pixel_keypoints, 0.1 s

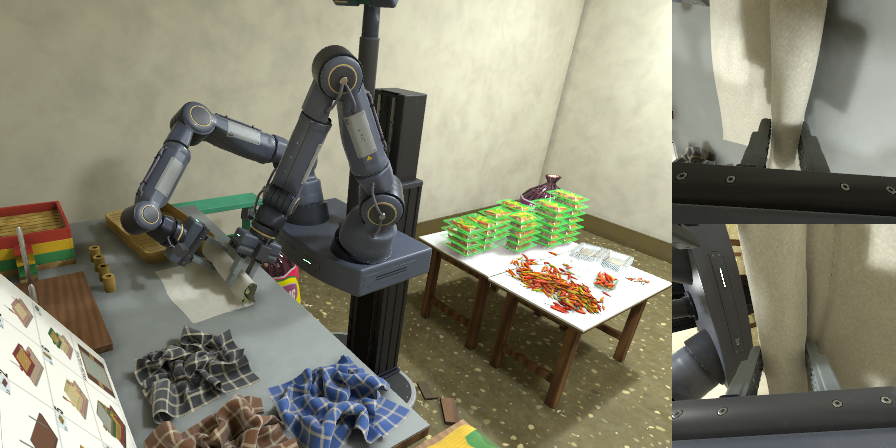R -305 84 1214, 61 44 67, -57 82 -3, 43. L -234 136 1116, -47 88 7, 68 32 66, 26. Base. Camera 1390, 7 -92 -39

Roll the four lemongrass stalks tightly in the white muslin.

R343518500387534500375560500 L424518500408588498394582502 B500500500
